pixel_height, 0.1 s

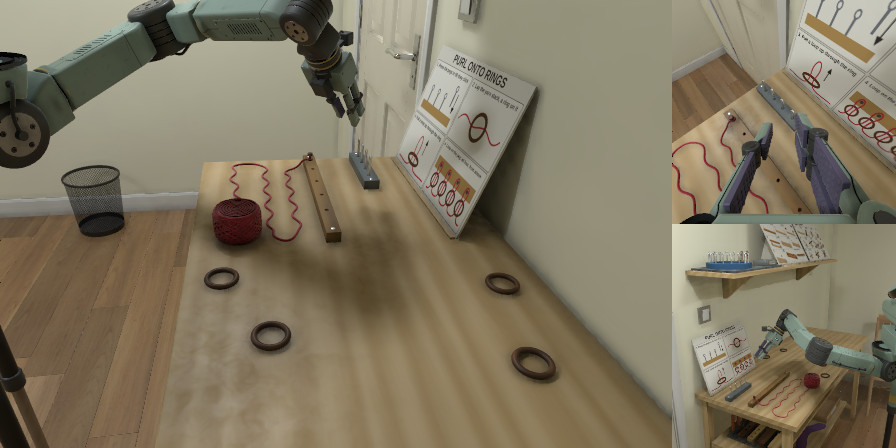R 34 275 969, 32 78 55, 86 1 -52, 29. Base. Camera 462, 2 49 87, 100 -4 0

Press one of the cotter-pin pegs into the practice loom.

R355124156501481499497 B500500500
